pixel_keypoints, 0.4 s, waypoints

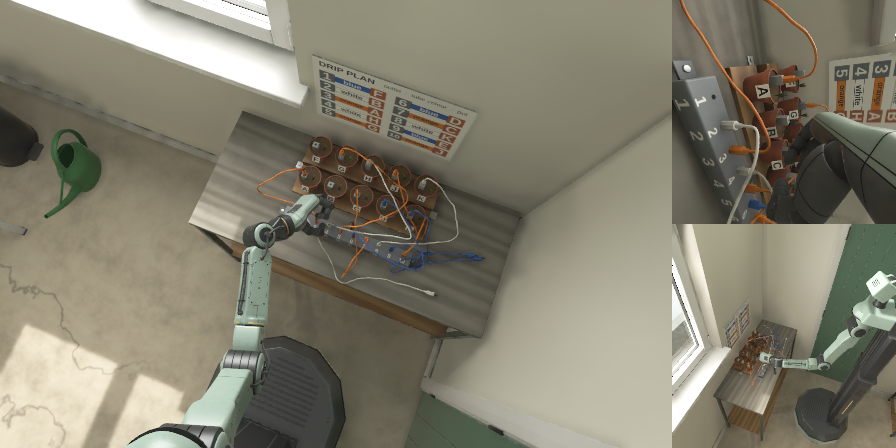R -24 -13 1456, 71 31 64, 24 -95 19, 13, tips 23 34 129, 23 79 131, 7 53 90, -13 49 80. Base. Camera 1519, 0 -24 -97

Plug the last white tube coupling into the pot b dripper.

R457478458487504460490493459t500500500i501499500m500500501r500500500 B500500500
